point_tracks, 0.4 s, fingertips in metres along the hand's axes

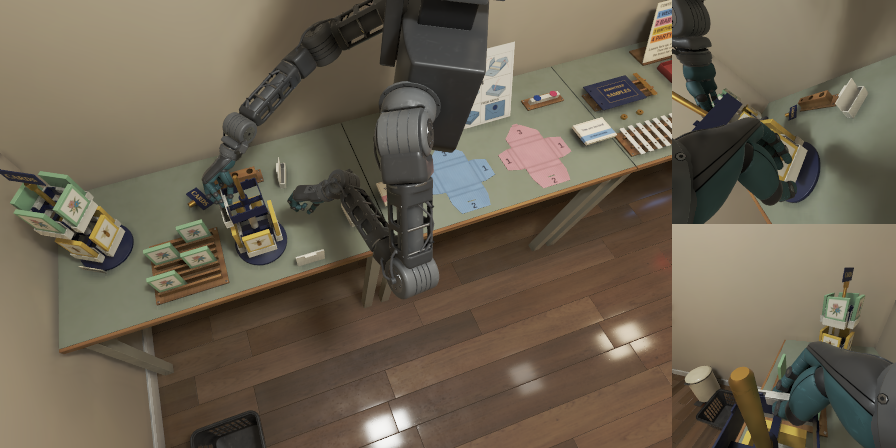R -334 -66 1189, 17 88 45, -96 26 -14, 5, tips 15 32 124, 24 51 126, 6 53 124, -11 43 55. L -108 -50 1322, -19 58 79, 94 34 -3, 24, tips 15 -27 124, 24 -66 126, 6 -66 125, -10 -40 66. Base. Camera 1311, -1 -47 -88
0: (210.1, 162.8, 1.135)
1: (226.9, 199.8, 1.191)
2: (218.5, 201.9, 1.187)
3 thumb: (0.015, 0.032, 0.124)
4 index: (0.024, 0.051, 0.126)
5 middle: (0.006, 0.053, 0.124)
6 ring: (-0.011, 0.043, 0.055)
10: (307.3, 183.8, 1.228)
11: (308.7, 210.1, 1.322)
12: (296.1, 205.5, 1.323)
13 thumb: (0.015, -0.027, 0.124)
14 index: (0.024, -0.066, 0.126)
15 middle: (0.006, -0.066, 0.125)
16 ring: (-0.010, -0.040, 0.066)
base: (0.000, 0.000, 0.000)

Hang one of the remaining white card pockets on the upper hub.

0: (210.1, 162.7, 1.135)
1: (226.6, 199.9, 1.191)
2: (218.8, 201.9, 1.187)
3 thumb: (0.015, 0.031, 0.124)
4 index: (0.024, 0.052, 0.126)
5 middle: (0.006, 0.054, 0.124)
10: (303.5, 182.1, 1.238)
11: (307.4, 206.5, 1.338)
12: (292.6, 201.7, 1.338)
13 thumb: (0.015, -0.023, 0.124)
14 index: (0.024, -0.070, 0.126)
15 middle: (0.006, -0.070, 0.125)
